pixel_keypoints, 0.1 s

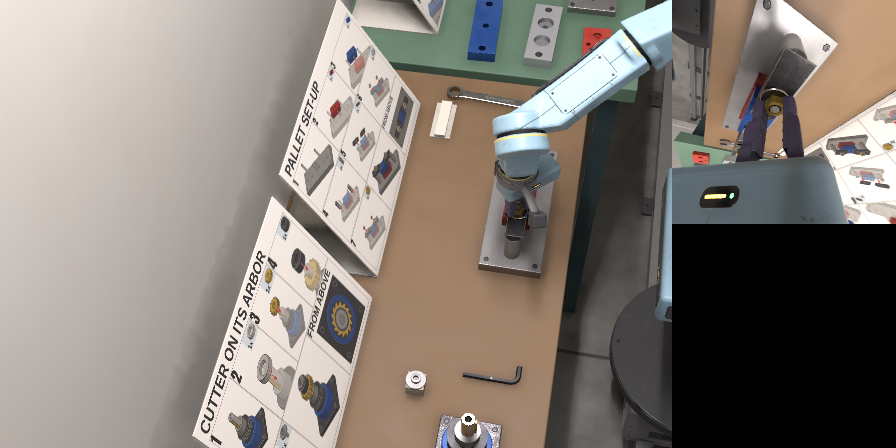R 306 -28 1858, 7 58 81, -87 43 -23, 18. Base. Camera 1617, -7 -58 -81

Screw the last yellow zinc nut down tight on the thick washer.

R681406500681471498670472503 B500500500
